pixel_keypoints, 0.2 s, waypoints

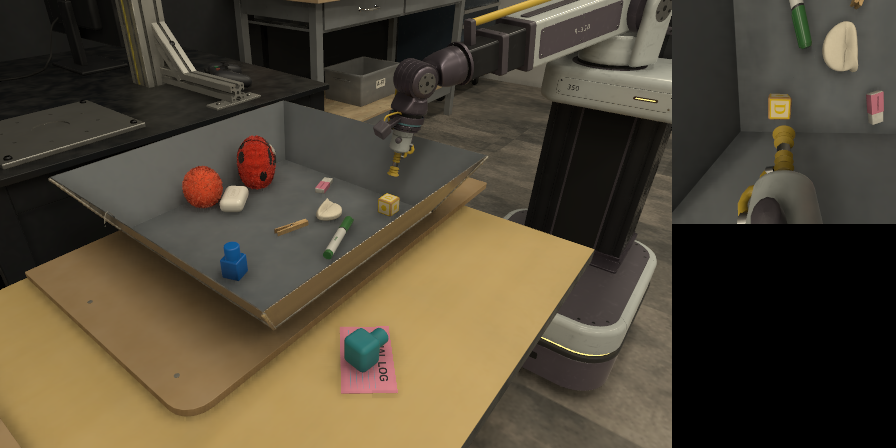R 118 -103 1004, -17 89 43, -92 -31 26, 40. Camera 519, -1 -85 -52

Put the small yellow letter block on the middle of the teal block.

R564347497567437500540427500
